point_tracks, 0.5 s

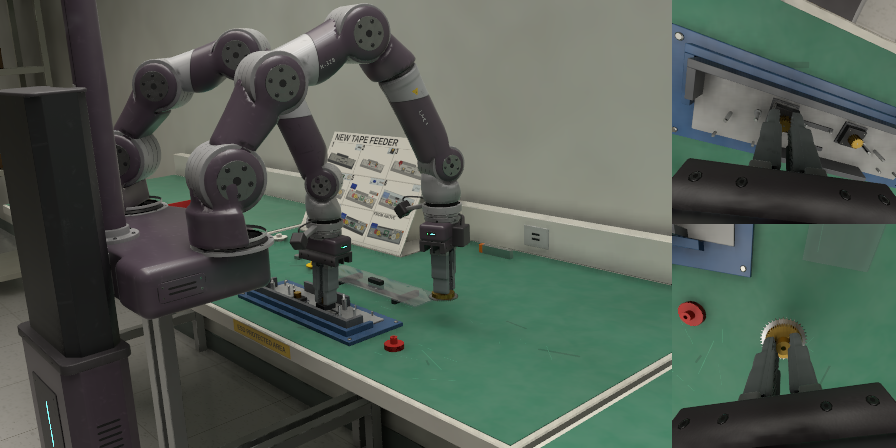R 197 110 1353, 6 97 24, 52 -24 82, 15. L -20 139 1431, 1 97 25, -74 -16 66, 12. Base. Camera 527, -6 -97 -24
0: (441.4, 219.4, 1.324)
1: (439.2, 286.4, 1.339)
2: (447.1, 280.5, 1.368)
10: (323.9, 235.0, 1.402)
11: (318.7, 293.5, 1.442)
12: (330.9, 297.2, 1.421)
base: (0.000, 0.000, 0.000)

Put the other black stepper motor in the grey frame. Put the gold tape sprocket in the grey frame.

0: (441.6, 219.3, 1.324)
1: (441.0, 285.0, 1.345)
2: (445.5, 281.6, 1.362)
10: (327.9, 239.4, 1.404)
11: (322.3, 298.0, 1.440)
12: (330.4, 300.8, 1.427)
